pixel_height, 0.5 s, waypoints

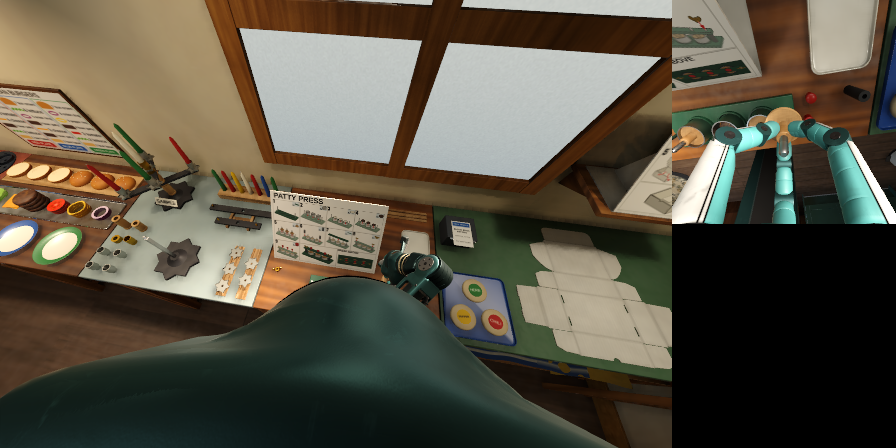R 182 736 225, 1 100 1, 66 0 -75, 13, tips 0 -15 152, 12 7 152, -13 7 152. Base. Camera 887, 0 86 51, 100 0 0

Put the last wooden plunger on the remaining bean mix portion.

R355282127499471501487t500509496i488492493m512492493 B500500500
